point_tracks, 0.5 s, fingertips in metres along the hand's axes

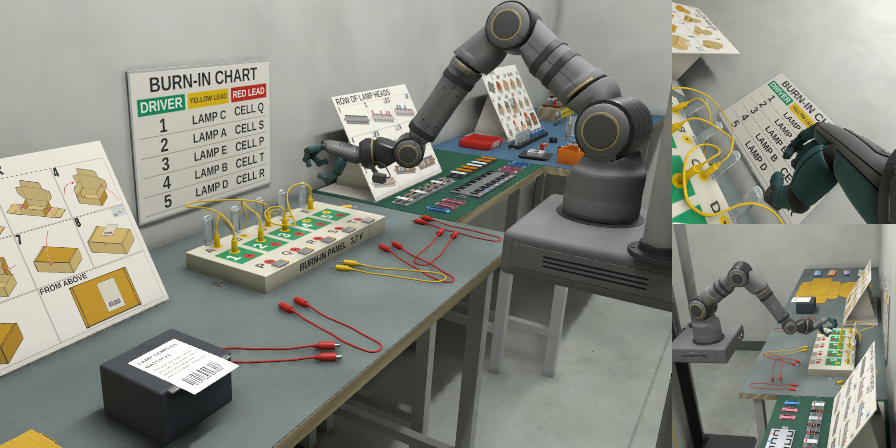R -52 -112 1408, -69 59 42, -70 -70 -17, 11, tips 14 23 91, 14 57 91, 6 36 62. Base. Camera 499, 2 -95 -32
0: (349.7, 135.5, 1.358)
1: (316.1, 176.5, 1.410)
2: (306.0, 166.3, 1.405)
3 thumb: (0.014, 0.023, 0.091)
4 index: (0.014, 0.057, 0.091)
5 middle: (0.006, 0.036, 0.062)
base: (0.000, 0.000, 0.000)

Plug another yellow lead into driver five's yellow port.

0: (356.8, 137.3, 1.329)
1: (321.9, 182.1, 1.367)
2: (313.0, 170.9, 1.374)
3 thumb: (0.015, 0.023, 0.090)
4 index: (0.014, 0.057, 0.092)
